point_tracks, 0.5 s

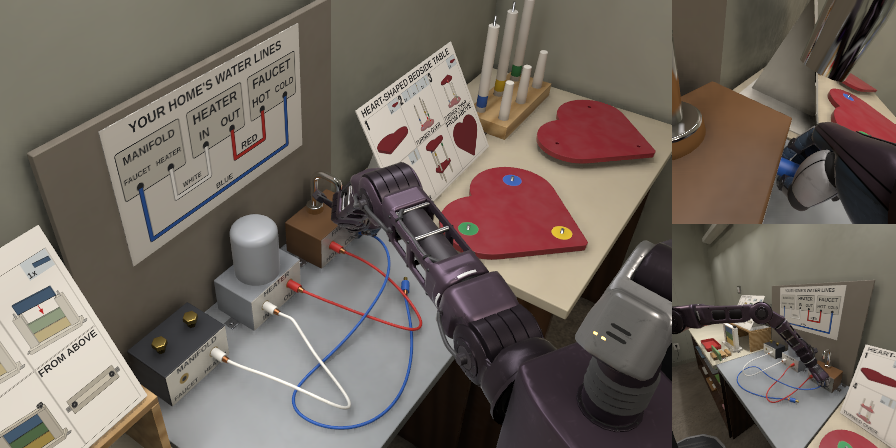R 42 21 1542, -23 60 77, 69 -46 56, 0, tips 9 39 100, 20 51 106, 5 44 103, -9 36 47, -18 35 43. Base. Camera 1056, 0 -76 -65
0: (368.0, 199.2, 1.450)
1: (350.8, 234.8, 1.537)
2: (356.8, 230.5, 1.548)
3: (0.009, 0.039, 0.100)
4: (0.020, 0.051, 0.106)
5: (0.005, 0.044, 0.103)
6: (-0.009, 0.036, 0.047)
7: (-0.018, 0.035, 0.043)
base: (0.000, 0.000, 0.000)

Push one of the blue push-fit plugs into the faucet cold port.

0: (363.9, 197.7, 1.452)
1: (346.4, 233.0, 1.539)
2: (352.4, 228.7, 1.551)
3: (0.020, 0.072, 0.073)
4: (0.014, 0.022, 0.091)
5: (0.004, 0.025, 0.090)
